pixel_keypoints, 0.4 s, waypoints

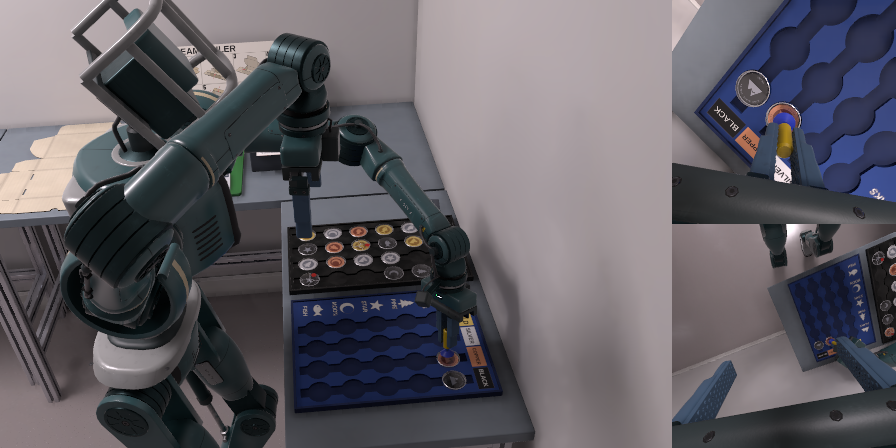R -37 -30 934, 4 79 61, 8 -61 79, 110. L 223 228 1336, 6 91 42, -57 -31 76, 15. Base. Camera 1059, -4 -79 -61

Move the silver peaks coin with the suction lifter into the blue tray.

R467354500 L568523570566589571570596579 B500500500
